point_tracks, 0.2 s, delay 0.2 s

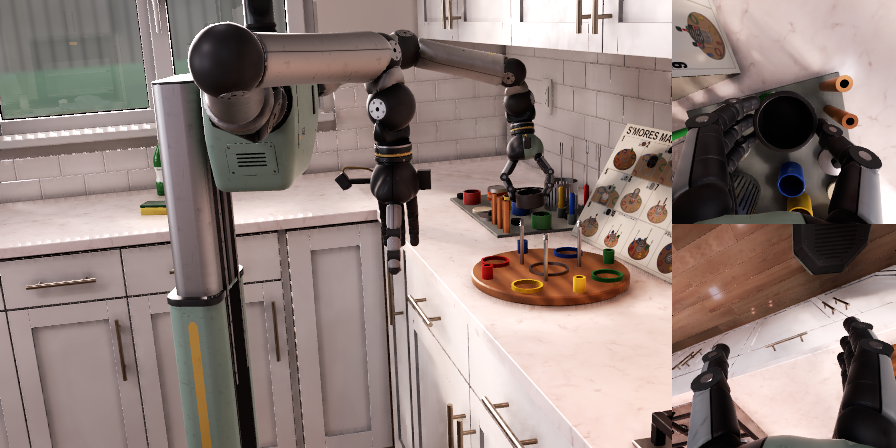R 101 42 1304, 6 97 25, 15 -26 95, 126, tips 0 -75 145, 23 74 147, 0 74 147, -23 74 147. L 493 -81 2035, 11 99 -5, -97 12 22, 66, tips 0 44 145, 23 -35 147, 0 -40 147, -23 -33 146. Base. Camera 573, -7 -96 -26
0: (393.5, 176.6, 1.274)
1: (393.2, 262.7, 1.235)
2: (400.0, 236.5, 1.374)
3: (0.000, -0.075, 0.145)
4: (0.023, 0.074, 0.147)
5: (0.000, 0.074, 0.147)
6: (-0.023, 0.074, 0.147)
10: (523.4, 144.3, 2.040)
11: (511.8, 193.1, 2.045)
12: (546.4, 188.9, 2.025)
13: (0.000, 0.044, 0.145)
14: (0.023, -0.035, 0.147)
15: (0.000, -0.040, 0.147)
16: (-0.023, -0.033, 0.146)
base: (0.000, 0.000, 0.000)

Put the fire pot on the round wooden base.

0: (393.0, 176.7, 1.274)
1: (392.8, 262.8, 1.234)
2: (399.6, 236.5, 1.374)
10: (533.5, 151.2, 1.977)
11: (518.5, 199.6, 2.003)
12: (541.7, 199.7, 1.946)
13: (0.000, 0.031, 0.144)
14: (0.023, -0.031, 0.146)
15: (0.000, -0.028, 0.146)
16: (-0.023, -0.029, 0.146)
base: (0.000, 0.000, 0.001)
